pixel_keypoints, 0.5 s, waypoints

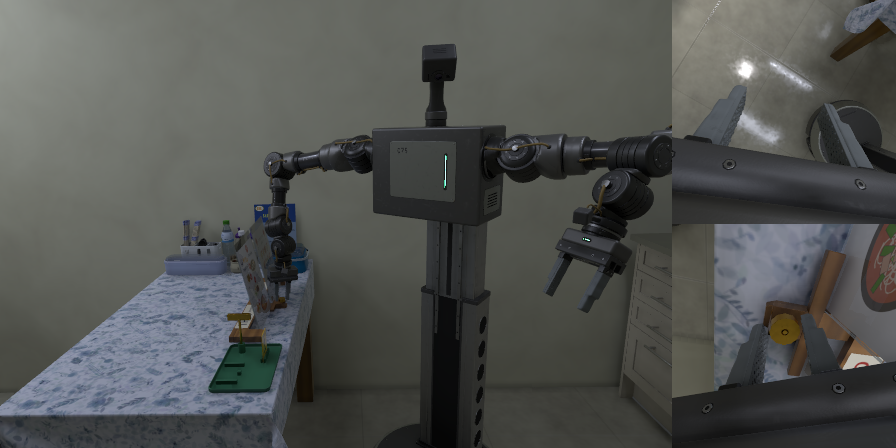R -213 288 1731, -6 97 23, -91 4 -41, 34. L 423 133 806, -46 89 5, -31 -21 93, 70. Base. Camera 705, -3 -97 -23

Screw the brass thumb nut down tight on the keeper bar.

R446564500450608493441606507 L760520500 B500500500
